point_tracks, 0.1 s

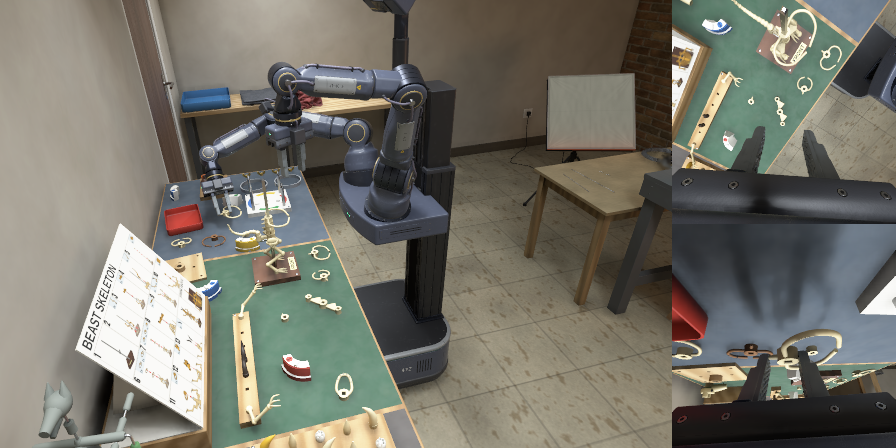R -416 -48 1656, 30 94 -17, 92 -24 32, 31. L -110 -141 1139, 4 86 50, 76 -36 54, 42. Base. Camera 849, -5 -86 -51
0: (214.9, 180.4, 1.677)
1: (216.3, 211.7, 1.648)
2: (230.0, 208.6, 1.664)
10: (287.6, 121.9, 1.079)
11: (301.9, 164.3, 1.156)
12: (282.1, 171.4, 1.122)
base: (0.000, 0.000, 0.000)

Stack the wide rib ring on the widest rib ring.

0: (219.4, 173.2, 1.625)
1: (224.7, 204.5, 1.601)
2: (230.2, 203.3, 1.607)
10: (287.6, 122.1, 1.079)
11: (301.9, 164.4, 1.156)
12: (282.2, 171.5, 1.122)
